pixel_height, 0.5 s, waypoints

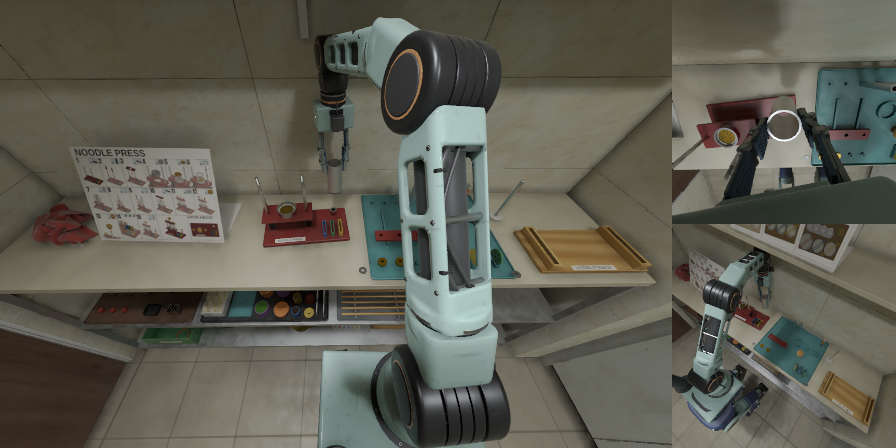R -5 406 596, 1 100 -1, 97 -1 26, 49. Base. Camera 616, 0 76 65, 100 0 0

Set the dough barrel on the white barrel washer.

R294165221500468501490 B500500500
